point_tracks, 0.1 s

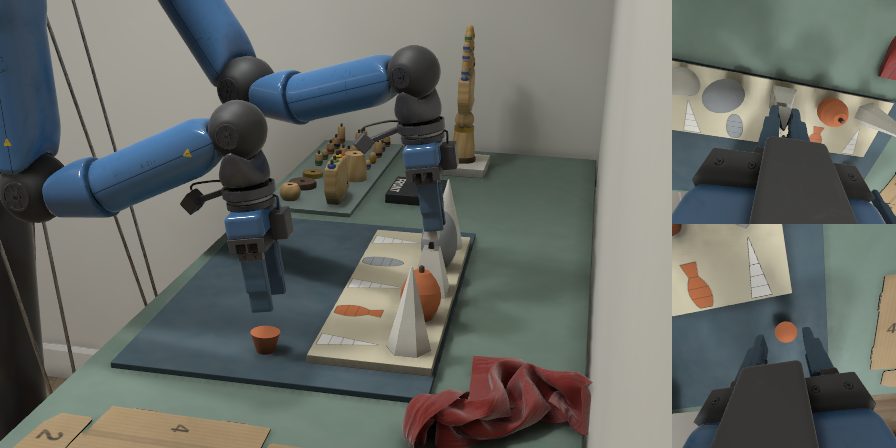R -90 93 1372, 15 95 28, -21 31 -93, 52. L 146 -6 1539, 16 94 29, -21 32 -92, 16. Base. Camera 1382, 1 -95 -32
0: (251.1, 206.6, 1.338)
1: (274.3, 283.1, 1.405)
2: (259.4, 303.1, 1.339)
10: (422.5, 140.9, 1.504)
11: (431.5, 222.9, 1.522)
12: (434.6, 215.2, 1.556)
base: (0.000, 0.000, 0.000)

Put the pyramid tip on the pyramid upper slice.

0: (250.9, 210.7, 1.339)
1: (274.0, 287.0, 1.406)
2: (259.1, 307.2, 1.339)
10: (422.6, 141.4, 1.506)
11: (431.7, 222.8, 1.526)
12: (434.1, 216.5, 1.555)
